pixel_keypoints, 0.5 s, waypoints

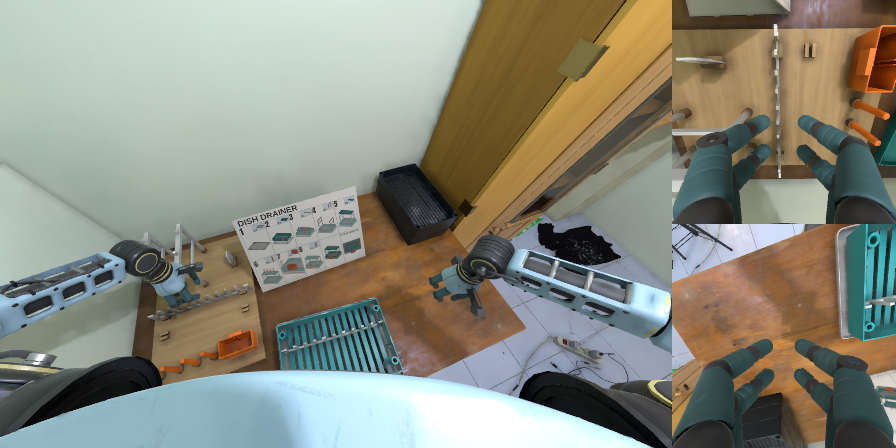R 307 190 629, 0 56 83, -100 5 -3, 22, tips 19 -19 131, 19 19 131, -19 19 131, -19 -19 131. L -438 199 672, 1 57 82, 32 78 -54, 28, tips 19 22 131, 19 -22 131, -19 -22 131, -19 22 131. Base. Camera 835, 0 -57 -82

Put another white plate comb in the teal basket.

R628575500616598500599600500t500500499i500501500m500500500r500499500 L335587590357619576357593579t500500500i500500500m500500500r500500500 B500500500
